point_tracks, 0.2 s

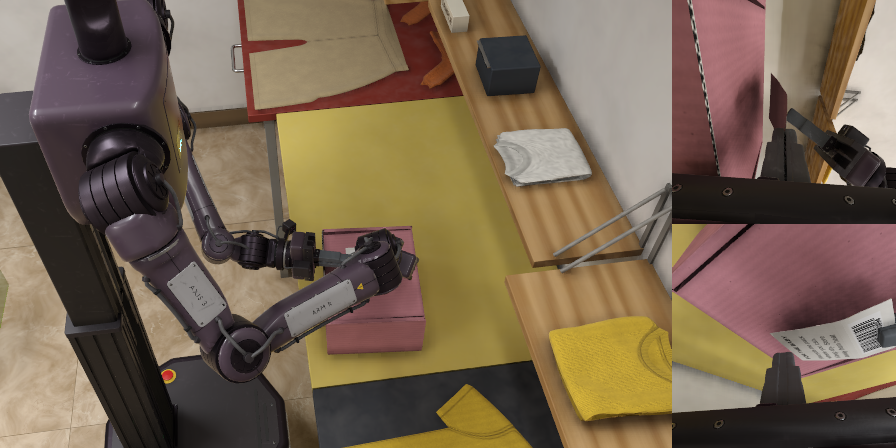R 125 86 1550, 24 19 95, -90 -33 29, 0. L 26 79 1579, 99 9 -9, -1 -66 -75, 0. Base. Camera 1397, -1 -66 -75
0: (384.6, 255.8, 1.436)
1: (398.9, 265.7, 1.547)
2: (390.2, 262.3, 1.553)
10: (291.9, 254.3, 1.590)
11: (347.3, 256.8, 1.571)
12: (347.2, 262.7, 1.586)
base: (0.000, 0.000, 0.000)

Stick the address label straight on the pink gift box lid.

0: (383.4, 254.2, 1.444)
1: (397.7, 264.2, 1.556)
2: (389.0, 260.9, 1.562)
10: (292.1, 257.4, 1.594)
11: (347.3, 260.0, 1.575)
12: (347.3, 265.8, 1.590)
